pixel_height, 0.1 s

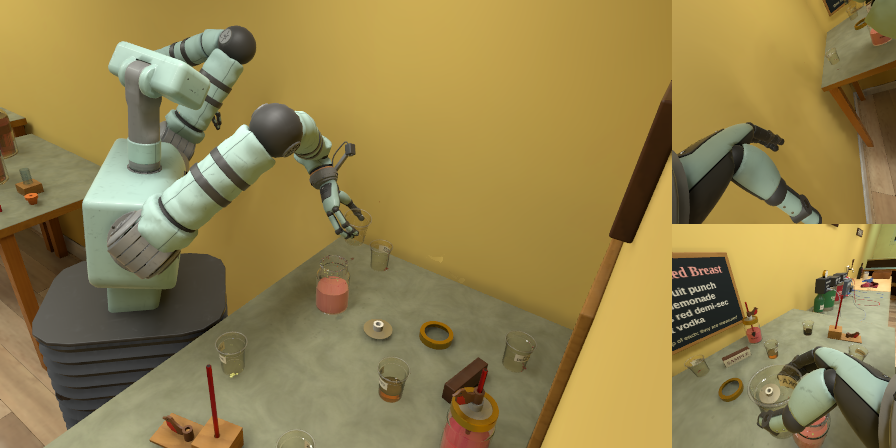R 70 549 927, 71 69 -11, -30 16 -94, 43, tips 13 9 104, 18 65 105, 3 65 105. L -378 499 1378, 0 100 0, -98 0 -19, 81, tips 13 10 103, 18 -89 104, 3 -89 105. Camera 759, 2 51 86, 100 -5 0

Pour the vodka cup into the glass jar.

R383227215491491491485t500508500i500495499m500496499 L200125260500500500500
